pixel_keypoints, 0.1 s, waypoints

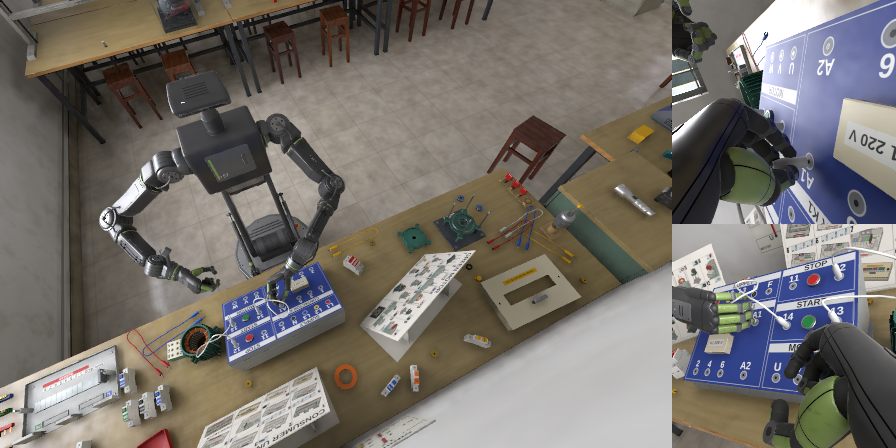R -443 200 1157, 80 -9 60, 46 73 -50, 12, tips 17 28 107, 18 66 108, 6 43 74, -10 41 66, -21 39 60. L -203 282 1122, 2 100 5, 97 -1 -25, 0, tips 15 -43 123, 21 -63 126, 3 -54 126, -12 -51 122, -27 -52 110. Base. Camera 2018, -4 -51 -86

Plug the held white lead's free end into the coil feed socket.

R349588499382571501384585497t500500500i500500500m500500499r500500500l500500499 L444568509447616511445616509t502482492i499515495m501508496r500498499l500500500 B500499500
